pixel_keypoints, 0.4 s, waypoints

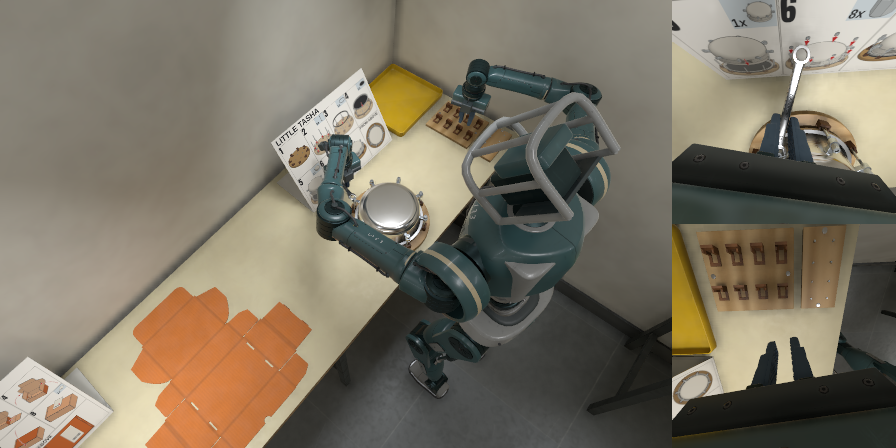R 436 -350 1553, 7 48 87, 87 41 -29, 18. L 26 -130 1527, 7 48 87, 86 -47 19, 12. Base. Camera 1381, -6 -48 -88

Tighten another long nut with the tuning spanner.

R634305500 L505395476507426479504431478 B500500500
